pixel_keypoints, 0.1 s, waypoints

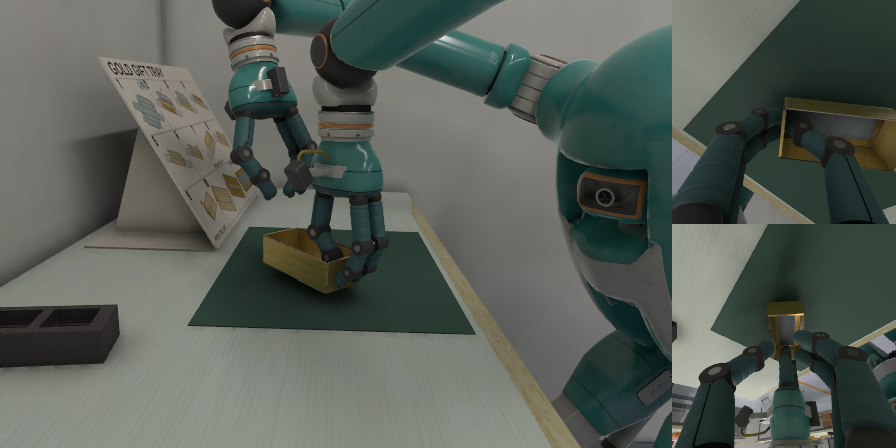R -68 -49 643, 21 98 1, 72 -16 67, 21, tips 0 -19 145, 12 19 147, -12 18 147. L 9 52 588, -1 97 24, -72 -18 67, 0, tips 0 7 145, 12 -6 146, -12 -8 146. Base. Camera 234, 3 -97 -25

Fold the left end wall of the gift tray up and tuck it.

R427297501436441503459436498t500501499i500499499m500500499 L511407499502562499515568499t500479487i500519490m500515492 B501500500
